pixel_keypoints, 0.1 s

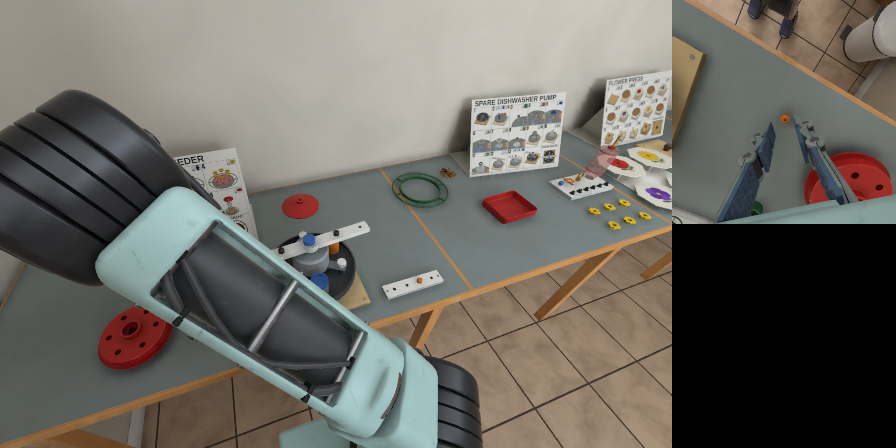R -310 247 686, 1 71 71, -46 63 -63, 31. Base. Camera 727, 0 -70 -71

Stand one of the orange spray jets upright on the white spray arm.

R350616503377642502361669502 B500500500
